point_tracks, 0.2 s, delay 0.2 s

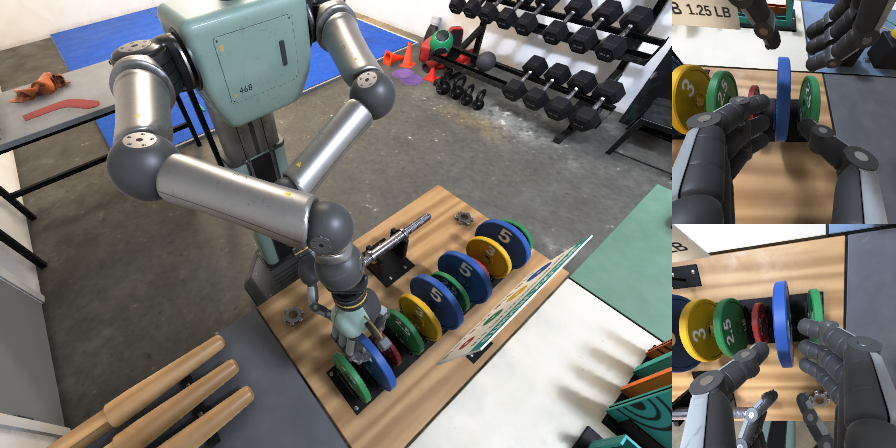R 62 231 650, 24 72 65, -79 53 -29, 29, tips 0 -25 145, 23 23 146, 0 23 146, -23 23 146. L 15 193 728, 51 86 -2, -81 47 -35, 30, tips 0 25 145, 23 -23 147, 0 -23 147, -23 -23 147. Base. Camera 866, -5 -63 -77
0: (353.7, 305.0, 0.572)
1: (375.2, 330.3, 0.657)
2: (356.3, 346.0, 0.643)
3: (0.000, -0.025, 0.145)
4: (0.023, 0.023, 0.146)
5: (0.000, 0.023, 0.146)
6: (-0.023, 0.023, 0.146)
10: (314.5, 262.8, 0.731)
11: (332.5, 315.2, 0.720)
12: (350.3, 302.9, 0.737)
13: (0.000, 0.025, 0.145)
14: (0.023, -0.023, 0.147)
15: (0.000, -0.023, 0.147)
16: (-0.023, -0.023, 0.147)
base: (0.000, 0.000, 0.000)

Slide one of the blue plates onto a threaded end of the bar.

0: (364.8, 306.8, 0.591)
1: (382.9, 335.4, 0.672)
2: (364.8, 350.8, 0.654)
10: (316.3, 273.1, 0.741)
11: (336.0, 324.3, 0.729)
12: (352.9, 311.4, 0.747)
13: (0.000, 0.024, 0.144)
14: (0.023, -0.022, 0.147)
15: (0.000, -0.022, 0.147)
16: (-0.023, -0.022, 0.147)
